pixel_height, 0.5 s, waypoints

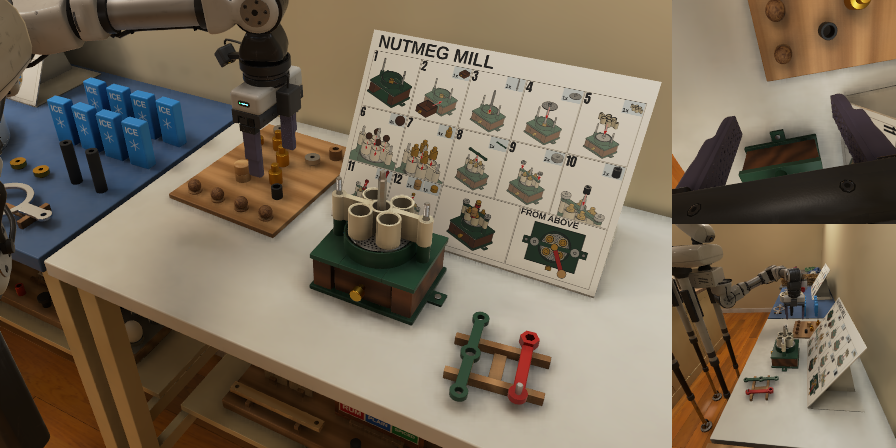R -100 506 850, 0 100 0, 48 0 88, 77. Base. Camera 645, -1 60 80, 100 1 0

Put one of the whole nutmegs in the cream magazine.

R262187068 B500500500
